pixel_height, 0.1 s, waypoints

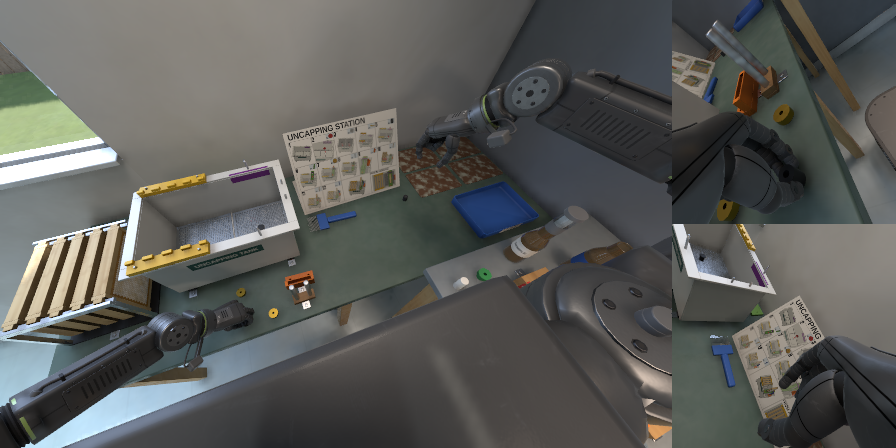R 214 348 399, 0 100 0, -81 0 58, 21, tips 13 16 105, 13 63 105, 5 36 62, -8 34 55, -18 33 50. L -269 703 110, 0 100 0, -83 0 -56, 11, tips 13 -28 104, 20 -52 105, 5 -51 105, -8 -34 54, -18 -33 49. Base. Head -19 57. Camera 715, 0 84 54, 100 0 0

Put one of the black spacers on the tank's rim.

R429158367501499500499t500500500i500501500m500500499r500500500l500500500 L242321013500500500489t502485495i499508498m499506498r500500499l500500500 B500501500 E504500
